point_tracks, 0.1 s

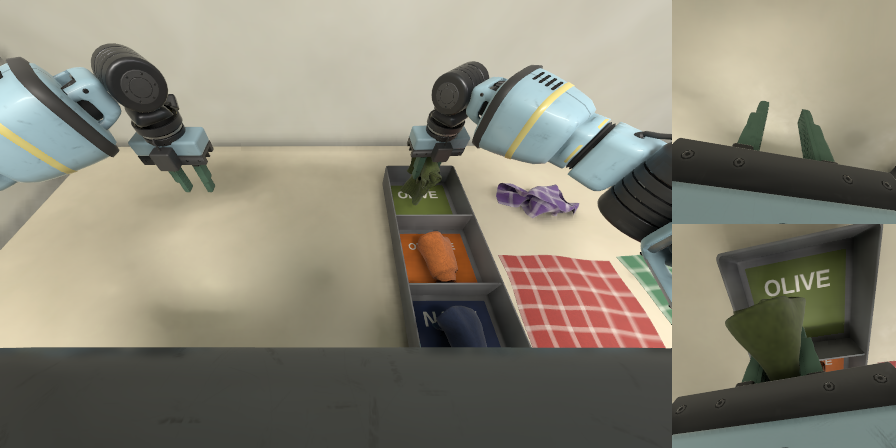R 216 -126 607, -1 54 84, 100 -5 4, 25. L -287 -81 511, 0 58 81, 100 0 1, 36. Base. Head 0 54. Camera 1349, 0 -59 -81
0: (440.1, 130.7, 0.506)
1: (413.3, 172.5, 0.606)
2: (431.3, 171.8, 0.608)
10: (165.2, 133.4, 0.414)
11: (210.8, 184.1, 0.511)
12: (183.7, 184.2, 0.511)
base: (0.000, 0.000, 0.000)
head: (0.000, 0.941)

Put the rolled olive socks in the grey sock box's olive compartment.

0: (439.9, 130.6, 0.505)
1: (413.4, 172.4, 0.606)
2: (430.8, 171.8, 0.607)
10: (164.5, 133.5, 0.413)
11: (210.4, 184.2, 0.511)
12: (183.3, 184.3, 0.511)
base: (0.000, -0.016, 0.000)
